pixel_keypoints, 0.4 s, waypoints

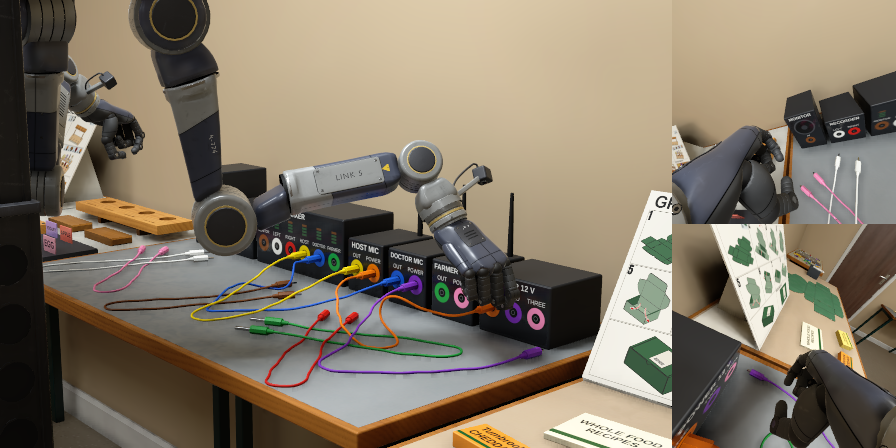R 229 125 1535, 14 93 34, 57 21 -79, 12, tips 17 28 106, 18 66 108, 6 44 74, -10 40 66, -22 39 59. L -428 -136 2134, 25 94 22, -47 32 -82, 12, tips 17 -28 106, 17 -66 108, 6 -43 74, -10 -40 66, -21 -39 60. Base. Camera 504, 0 -98 -20

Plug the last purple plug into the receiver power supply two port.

R675549494677657491690663494t499501500i500499500m500500499r500500499l500500500 L277317500288405499300397501t500500500i500500500m500500501r500500499l500500499
